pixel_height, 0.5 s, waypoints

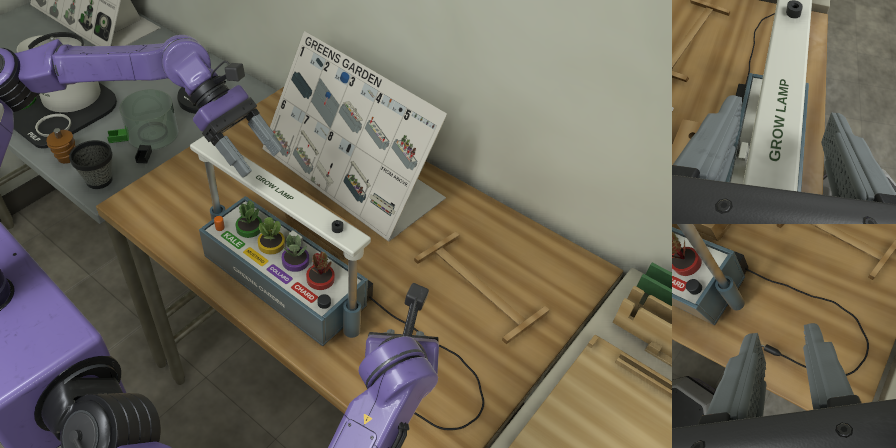R 99 880 585, 13 70 70, 99 -6 -13, 32. L -137 817 922, 60 60 -53, -67 1 -75, 64. Base. Camera 1133, 0 73 68, 100 0 0

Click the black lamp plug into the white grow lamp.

R396353180480458496500 L254146336500500500500 B500500500
